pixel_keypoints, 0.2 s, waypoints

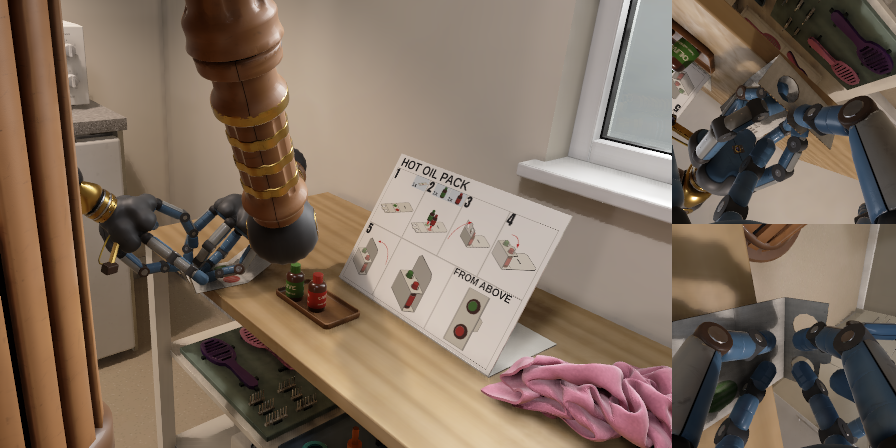R -283 91 1275, -64 76 -11, -77 -63 10, 31, tips 0 -25 179, 26 0 179, 0 26 179, -26 0 179. L -314 60 1240, 61 48 63, -58 81 -5, 35, tips 0 28 179, 146 0 157, 0 -27 179, -146 0 157. Base. Camera 603, 6 -93 -37

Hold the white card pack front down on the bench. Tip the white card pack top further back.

R401500501375577500354551501t500498501i500500500m500500500r499499501 L300500500339559500355526500t500500501i500500500m500500500r500500500 B499500500
